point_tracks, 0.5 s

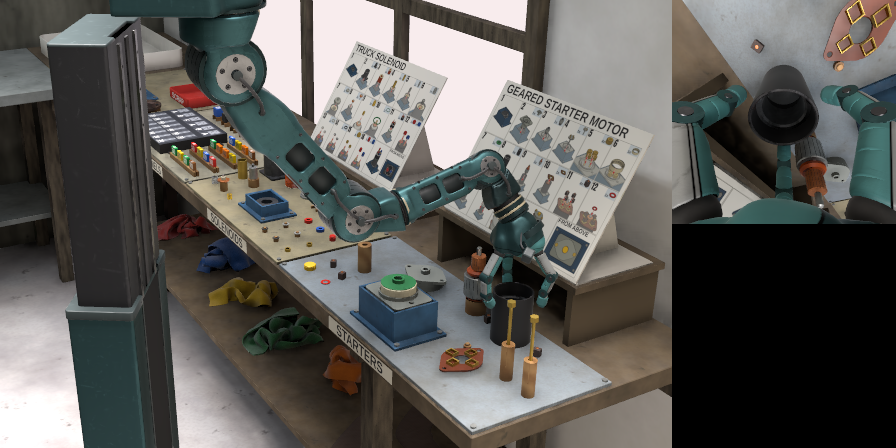R 327 128 1838, 0 92 40, -88 -19 44, 89, tips 0 -53 153, 46 26 152, -46 26 153. Base. Camera 951, 0 -92 -40
0: (516.6, 232.9, 1.790)
1: (540.8, 298.6, 1.814)
2: (484.2, 285.9, 1.861)
3: (0.000, -0.053, 0.153)
4: (0.046, 0.026, 0.152)
5: (-0.046, 0.026, 0.153)
base: (0.000, 0.000, 0.000)

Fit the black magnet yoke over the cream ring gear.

0: (516.7, 232.6, 1.790)
1: (537.6, 297.6, 1.817)
2: (487.5, 286.4, 1.859)
3: (0.000, -0.046, 0.153)
4: (0.039, 0.023, 0.152)
5: (-0.040, 0.023, 0.153)
